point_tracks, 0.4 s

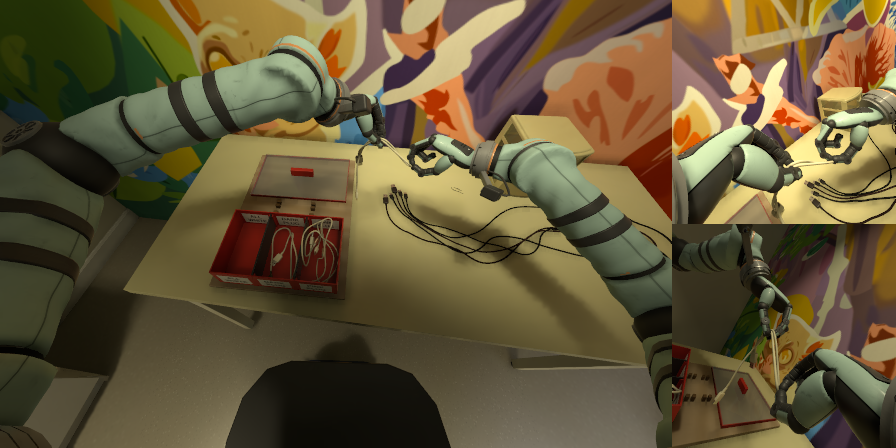R 158 -121 482, -61 29 73, -50 -86 -8, 0, tips 14 34 92, 16 44 92, 6 38 53. L 80 -158 434, 48 55 68, -40 83 -39, 0, tips 18 -34 104, 18 -45 104, 3 -43 102. Base. Head 2 44. Camera 533, -1 -55 -84
0: (469.1, 132.8, 0.394)
1: (412.0, 169.9, 0.483)
2: (407.5, 161.5, 0.481)
3: (0.014, 0.034, 0.092)
4: (0.016, 0.044, 0.092)
5: (0.006, 0.038, 0.053)
10: (349.4, 77.8, 0.352)
11: (375.3, 143.6, 0.430)
12: (378.8, 136.3, 0.438)
13: (0.018, -0.034, 0.104)
14: (0.018, -0.045, 0.104)
15: (0.003, -0.043, 0.102)
base: (0.000, 0.000, 0.000)
head: (0.028, 0.768)

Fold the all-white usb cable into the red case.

0: (469.4, 132.6, 0.394)
1: (412.3, 169.7, 0.483)
2: (407.9, 161.4, 0.482)
3: (0.017, 0.053, 0.078)
4: (0.020, 0.027, 0.079)
10: (348.7, 77.2, 0.352)
11: (375.0, 143.1, 0.429)
12: (378.5, 135.9, 0.437)
13: (0.018, -0.035, 0.104)
14: (0.017, -0.041, 0.103)
15: (0.003, -0.042, 0.102)
head: (0.026, 0.766)
